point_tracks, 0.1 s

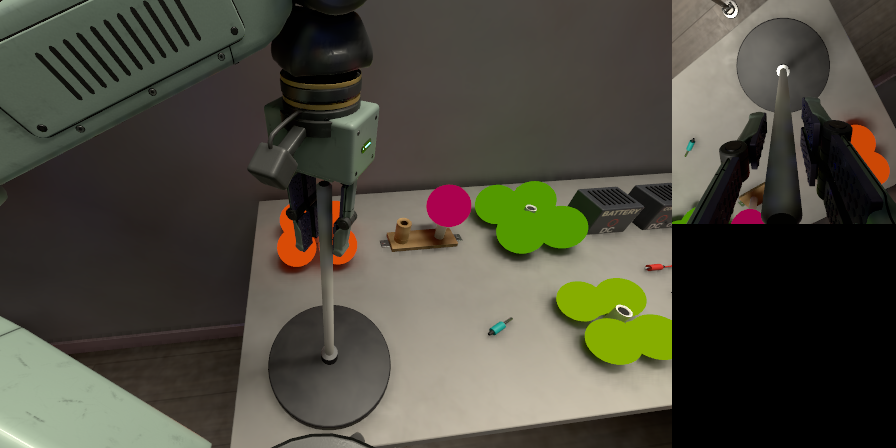R -13 11 351, -1 75 66, -88 -32 35, 28. Base. Head -6 42. Camera 565, 0 -74 -67
0: (321.5, 134.2, 0.271)
1: (342.7, 240.2, 0.342)
2: (306.2, 226.1, 0.359)
base: (0.000, 0.000, 0.000)
head: (-0.106, 0.733)

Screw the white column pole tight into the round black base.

0: (321.2, 133.8, 0.272)
1: (342.9, 239.5, 0.343)
2: (306.2, 225.9, 0.360)
